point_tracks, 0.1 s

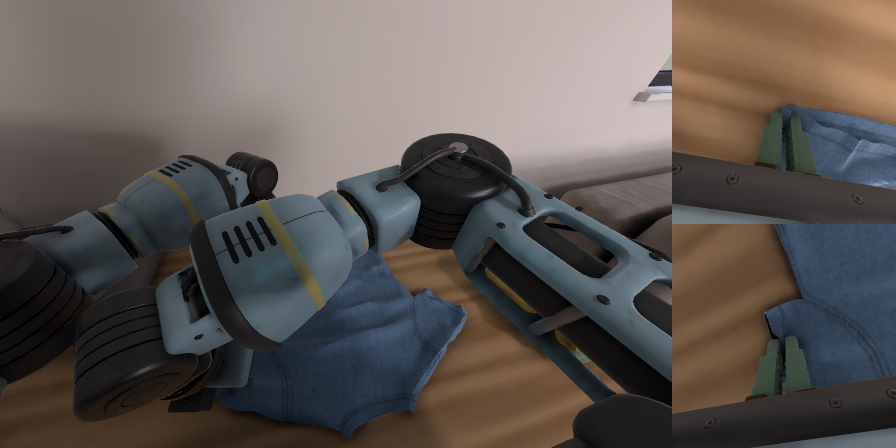R -158 225 344, -1 61 79, 100 0 1, 6. L -157 70 543, -2 78 63, 96 -16 22, 6. Base. Head -16 38. Camera 1165, 0 -79 -62
0: (193.5, 359.2, 0.249)
1: (223.5, 369.3, 0.344)
2: (240.5, 369.1, 0.344)
10: (260.4, 211.9, 0.467)
11: (275.6, 250.9, 0.545)
12: (264.4, 252.9, 0.540)
base: (0.000, 0.000, 0.000)
head: (-0.275, 0.668)

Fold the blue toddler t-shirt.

0: (196.9, 359.1, 0.252)
1: (224.9, 369.2, 0.347)
2: (243.4, 369.1, 0.347)
10: (261.3, 212.9, 0.469)
11: (276.8, 251.7, 0.548)
12: (264.7, 253.9, 0.541)
